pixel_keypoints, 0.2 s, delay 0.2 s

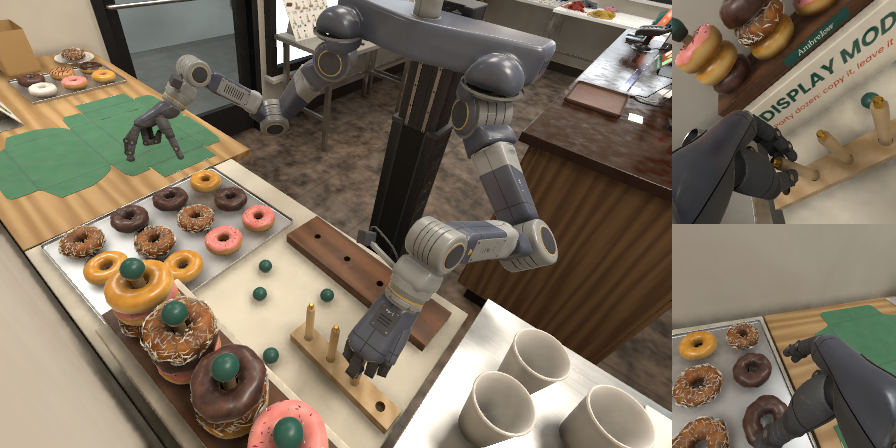R -463 -175 910, 2 97 24, -98 7 -21, 96, tips 15 -12 123, 23 106 124, 6 106 125, -10 40 66, -21 39 59. L 43 227 600, -9 72 68, 64 -48 60, 9, tips 15 -34 125, 24 -56 126, 6 -60 125, -10 -40 66, -21 -39 59. Base. Camera 689, 9 -72 -68

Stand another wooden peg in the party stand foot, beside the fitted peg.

R313324500t500500500i499500500m500500500r500500500l500500500 L537637492529688491520703495t500497499i500501499m500501499r500500498l500500500 B500500500
